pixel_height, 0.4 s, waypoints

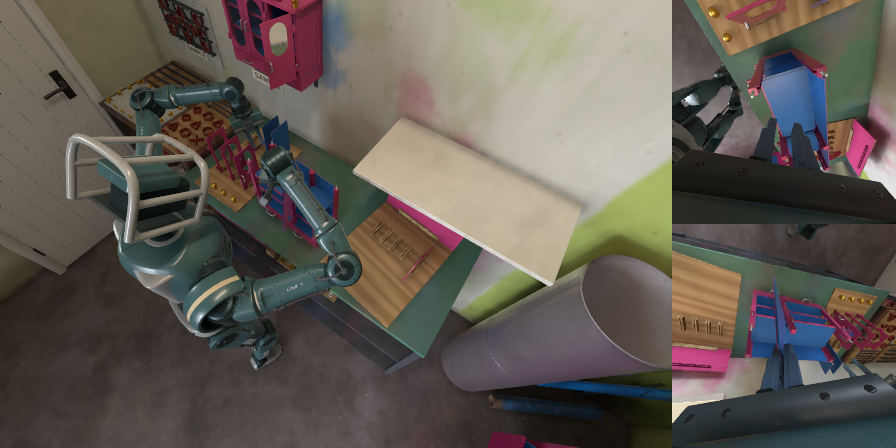R -128 767 579, -2 94 34, -98 -9 19, 3. L -264 852 850, 21 97 -14, 92 -15 37, 22. Base. Camera 1234, 3 86 51, 100 -3 0

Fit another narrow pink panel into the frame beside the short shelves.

R301166539495533494497 L254127386509498497500 B500500500
